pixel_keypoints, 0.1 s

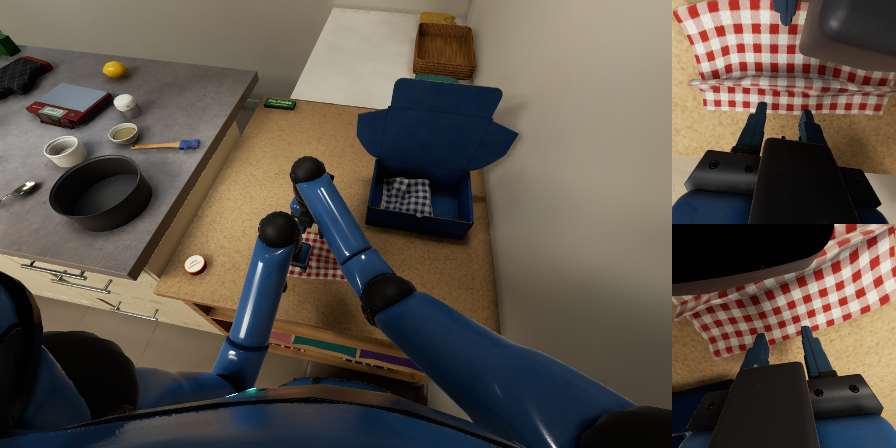R -64 18 831, -1 58 82, -95 -26 17, 44. L -106 103 772, 1 41 91, 96 26 -12, 44. Base. Head 7 56. Camera 753, 0 -56 -83

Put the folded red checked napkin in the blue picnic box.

R471465507485510507463504502 L455537499474563499450557497 B500500500
